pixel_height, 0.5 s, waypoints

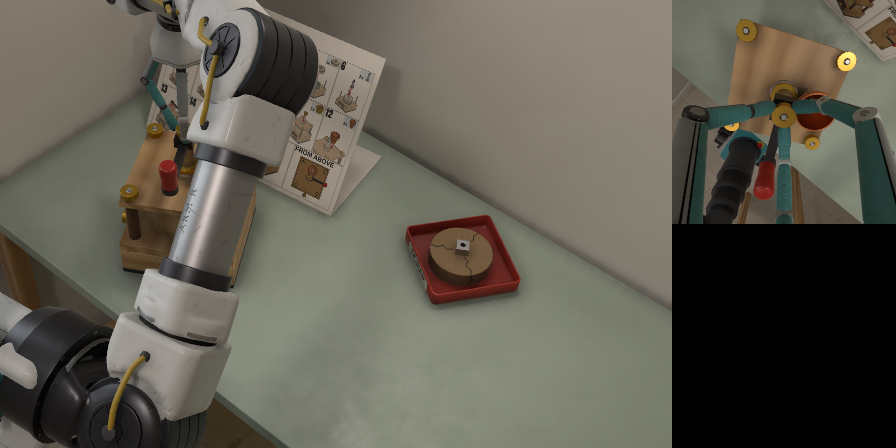R -167 1010 1111, -1 100 0, 92 1 -39, 22, tips 0 -17 199, 15 8 199, -15 9 198. Camera 1272, 5 74 67, 100 -7 0

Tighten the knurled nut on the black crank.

R184128262500400499508t500496500i504503501m497502500
